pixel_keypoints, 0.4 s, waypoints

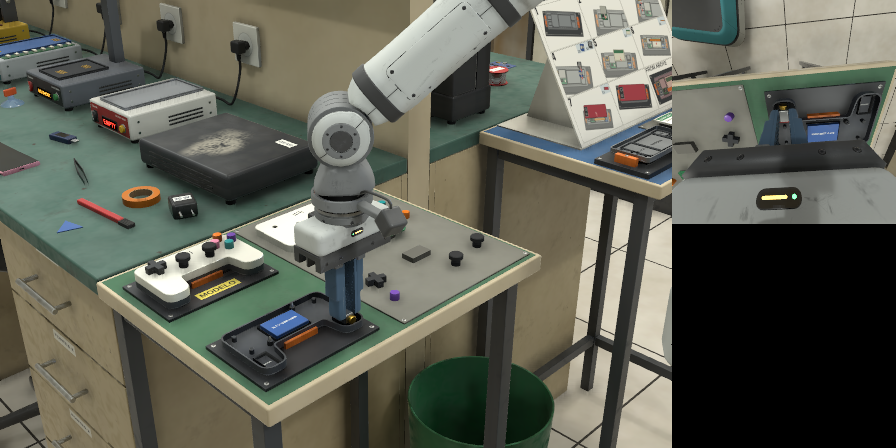R 11 97 1019, 3 90 44, -74 32 -59, 14. Camera 569, -3 -90 -44

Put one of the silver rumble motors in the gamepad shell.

R505487501522610505493632496
